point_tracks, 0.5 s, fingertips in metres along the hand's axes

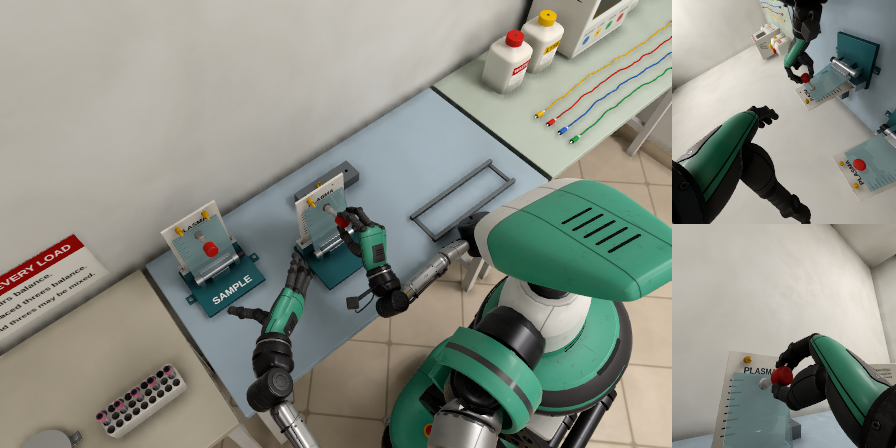R 17 -4 1193, -60 -50 62, 19 -85 -50, 21, tips 16 30 124, 24 65 125, 5 67 125, -10 43 56, -22 42 51. L -135 117 962, -60 -50 63, -78 54 -31, 96, tips 15 27 114, 21 -121 115, 4 -122 115, -13 -122 112, -28 -117 92. Base. Camera 1201, -3 -53 -85
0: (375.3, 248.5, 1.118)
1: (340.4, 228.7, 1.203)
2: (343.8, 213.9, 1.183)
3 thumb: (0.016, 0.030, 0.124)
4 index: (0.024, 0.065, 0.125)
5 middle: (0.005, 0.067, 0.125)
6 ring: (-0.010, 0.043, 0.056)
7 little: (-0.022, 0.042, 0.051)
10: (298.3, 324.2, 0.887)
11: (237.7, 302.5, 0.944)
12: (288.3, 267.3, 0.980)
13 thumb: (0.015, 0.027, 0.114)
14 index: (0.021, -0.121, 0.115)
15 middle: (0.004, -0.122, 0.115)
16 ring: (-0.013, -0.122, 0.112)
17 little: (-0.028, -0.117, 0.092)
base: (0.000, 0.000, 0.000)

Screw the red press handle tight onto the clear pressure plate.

0: (374.8, 248.7, 1.118)
1: (339.4, 226.2, 1.196)
2: (344.4, 216.6, 1.190)
3 thumb: (0.017, 0.051, 0.117)
4 index: (0.022, 0.054, 0.122)
5 middle: (0.006, 0.056, 0.121)
10: (298.2, 323.9, 0.887)
11: (237.6, 302.1, 0.944)
12: (288.3, 267.0, 0.980)
13 thumb: (0.015, 0.028, 0.113)
16 ring: (-0.013, -0.123, 0.112)
17 little: (-0.029, -0.118, 0.092)
